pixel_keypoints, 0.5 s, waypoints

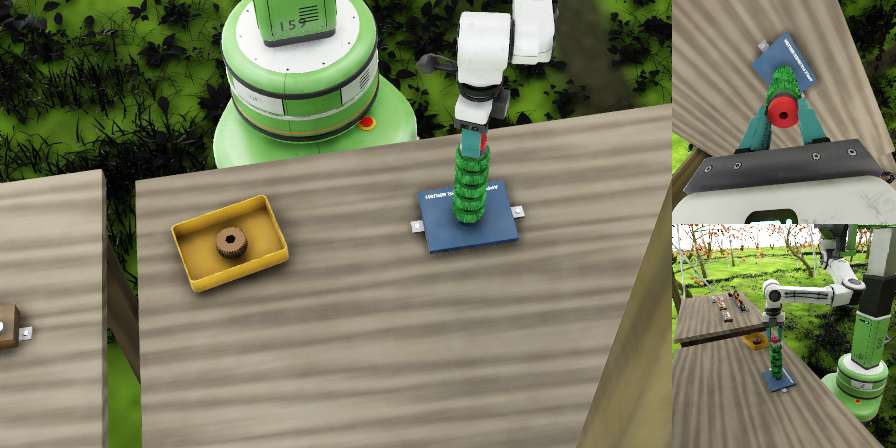R 224 -138 1628, 6 56 83, 33 -79 51, 39. Base. Camera 1522, -6 -56 -83

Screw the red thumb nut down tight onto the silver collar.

R641297501621373510653367492 B500500500
